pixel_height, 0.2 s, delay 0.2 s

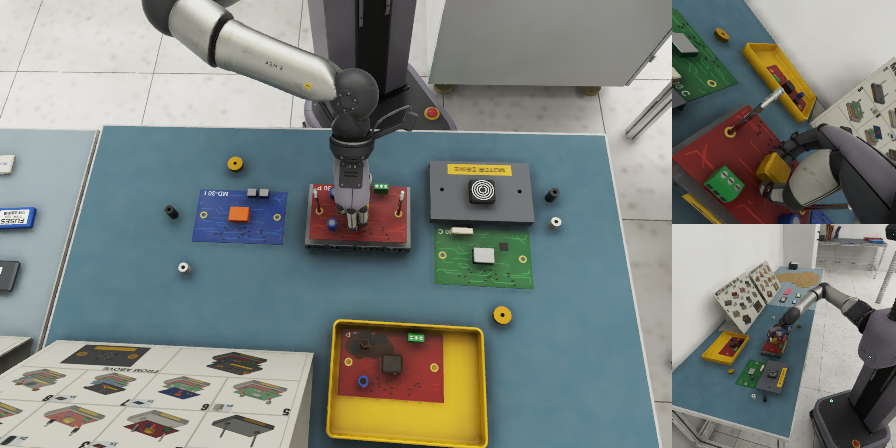R 4 721 305, 0 100 0, -8 0 -100, 27, tips 12 17 104, 20 57 106, 6 57 105, -9 36 47. Base. Camera 775, -4 93 36, 100 5 0

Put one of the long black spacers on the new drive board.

R357209054500500500513t500496500i500509500m500508500r500498505 B500500500
